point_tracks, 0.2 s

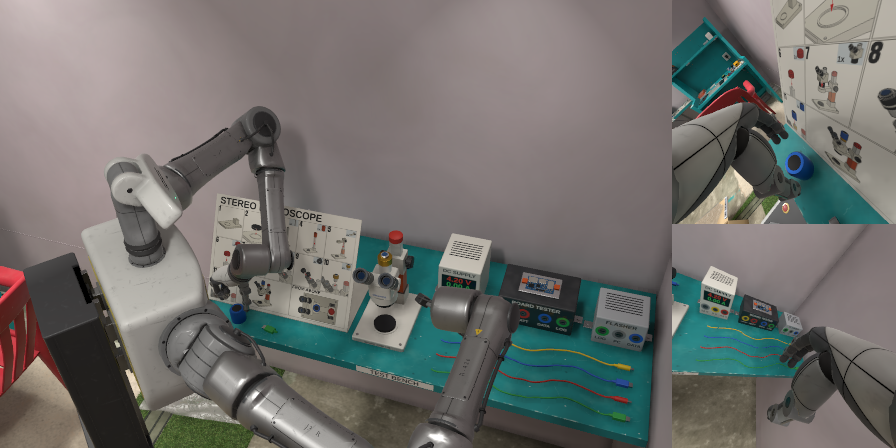R 292 252 1377, 6 78 62, 78 -43 46, 69, tips 12 8 134, 26 94 136, 7 94 135, -11 44 71. L -268 201 1849, 7 78 62, 80 33 -50, 68, tips 12 -9 134, 25 -93 136, 7 -93 136, -11 -43 71. Base. Camera 1362, -7 -78 -62
0: (487.0, 307.8, 1.302)
1: (466.6, 362.0, 1.357)
2: (497.3, 339.1, 1.398)
3: (0.012, 0.008, 0.134)
4: (0.026, 0.094, 0.136)
5: (0.007, 0.094, 0.135)
6: (-0.011, 0.044, 0.071)
10: (226.9, 265.0, 1.774)
11: (246.6, 304.9, 1.827)
12: (222.5, 292.3, 1.870)
13: (0.012, -0.009, 0.134)
14: (0.025, -0.093, 0.136)
15: (0.007, -0.093, 0.136)
16: (-0.011, -0.043, 0.071)
base: (0.000, 0.000, 0.000)

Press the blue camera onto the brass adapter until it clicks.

0: (486.7, 307.5, 1.302)
1: (466.3, 361.8, 1.357)
2: (497.0, 338.8, 1.398)
3: (0.012, 0.009, 0.134)
4: (0.026, 0.093, 0.136)
10: (227.1, 265.9, 1.776)
11: (246.9, 305.7, 1.828)
12: (222.7, 293.1, 1.872)
